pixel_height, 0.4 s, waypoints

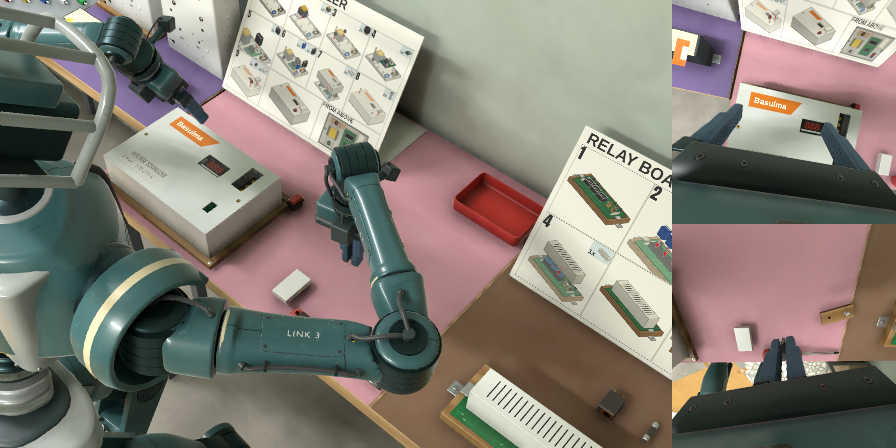R 27 1076 856, 0 100 0, 87 0 -49, 8. L -288 1031 1181, 29 90 31, 74 -1 -67, 110. Base. Camera 1214, 0 76 65, 100 0 0

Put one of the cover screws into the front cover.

R330239143500421500492 L179101183 B500500500
